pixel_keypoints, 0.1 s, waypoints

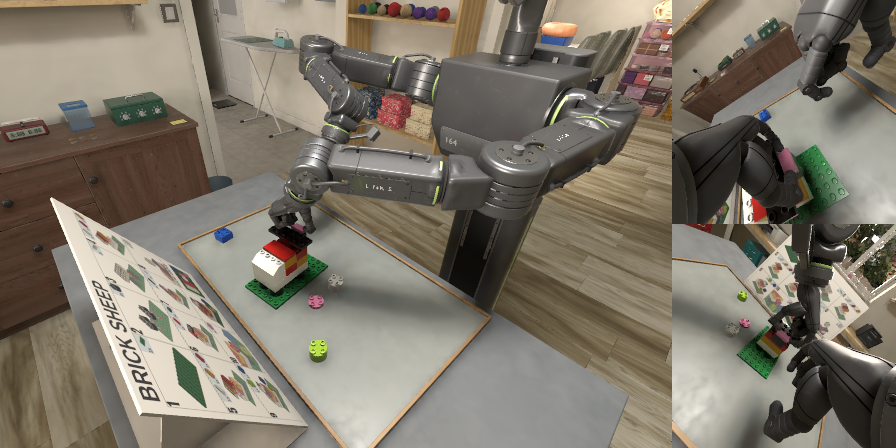R -27 -72 774, -2 81 59, -63 45 -64, 27, tips 13 12 90, 13 67 92, 5 37 62, -9 34 56, -18 33 50. L -78 12 703, 15 78 61, 80 27 -54, 17, tips 14 -19 91, 14 -58 92, 6 -37 53, -8 -35 48, -18 -34 43. Base. Camera 535, 1 -81 -59

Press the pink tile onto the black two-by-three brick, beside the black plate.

R487378499493447497482457502t500500501i500500500m500500500r500500499l500500500 L448434500465510506458505494t500497498i501506498m500500500r500500500l501501501 B500500500
